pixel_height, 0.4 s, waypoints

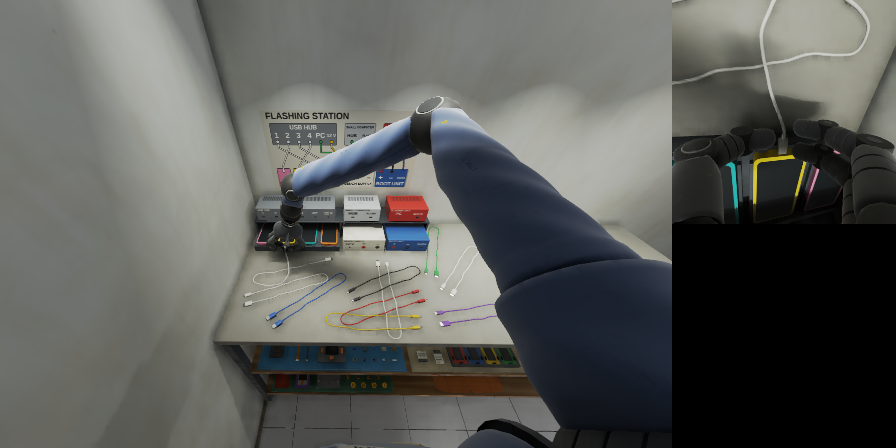R -223 714 675, -26 96 14, -97 -25 -5, 19, tips 0 -22 158, 15 20 160, -15 20 160. Base. Camera 755, 0 65 76, 100 0 0

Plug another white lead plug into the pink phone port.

R280249084499490499500t500500500i500500500m500500500 B500500500
